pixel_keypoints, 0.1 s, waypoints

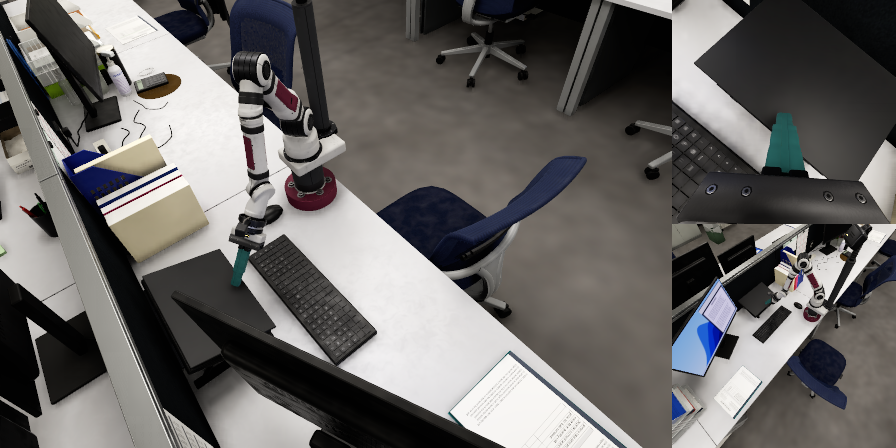R -255 146 1096, -29 94 17, -94 -31 13, 0. Camera 1010, -11 -65 -76

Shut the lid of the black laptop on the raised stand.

R413527511404592512397588511
